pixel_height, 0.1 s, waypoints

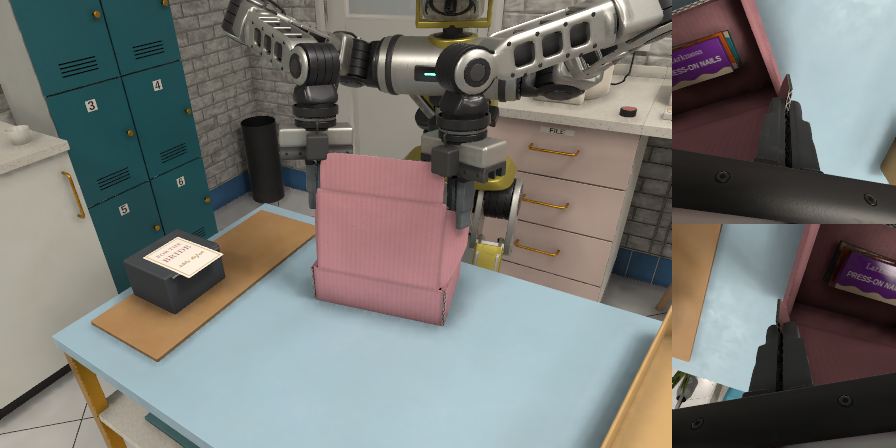R -54 369 712, -6 99 -15, 99 8 10, 2. L 156 366 625, 1 99 -10, 61 -8 -79, 2. Base. Camera 534, -3 50 86, 100 6 0

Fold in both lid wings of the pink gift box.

R326199161491545494498 L450215163497455511498 B501500500
